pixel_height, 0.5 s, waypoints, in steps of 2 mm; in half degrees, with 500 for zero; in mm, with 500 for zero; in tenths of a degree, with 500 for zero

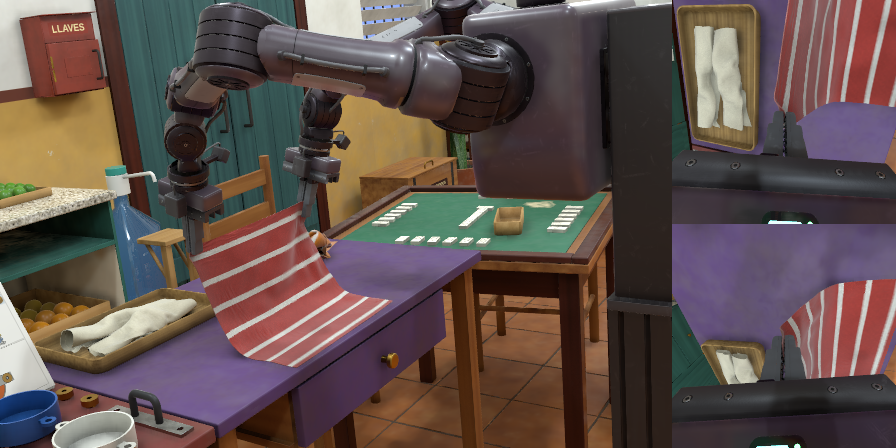R -104 357 1589, -28 96 2, 79 24 -57, 2. L -287 344 1340, -12 96 26, 79 25 -57, 1. Base. Camera 1341, -3 24 97, 99 11 0

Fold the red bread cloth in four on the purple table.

R303210492500500500498 L194245498500500500499 B500500500
